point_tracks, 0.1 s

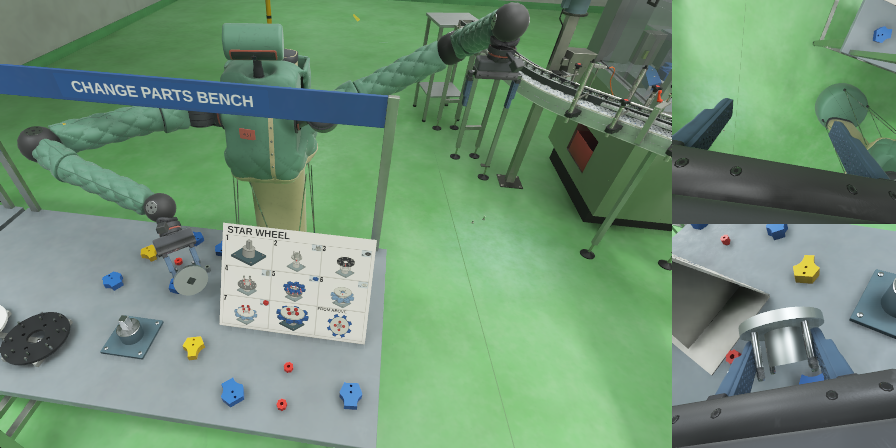R -438 142 1145, 41 91 -5, -84 35 -42, 58. L 429 -348 1108, -3 75 66, -100 -6 2, 110. Base. Camera 970, 3 -75 -66
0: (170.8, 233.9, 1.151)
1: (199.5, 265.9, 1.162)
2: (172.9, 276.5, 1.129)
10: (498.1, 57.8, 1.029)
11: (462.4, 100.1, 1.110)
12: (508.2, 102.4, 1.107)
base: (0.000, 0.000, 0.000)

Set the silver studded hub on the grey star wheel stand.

0: (168.4, 228.6, 1.135)
1: (190.4, 265.4, 1.150)
2: (166.0, 271.5, 1.131)
10: (498.5, 58.0, 1.029)
11: (462.7, 100.2, 1.110)
12: (508.5, 102.6, 1.107)
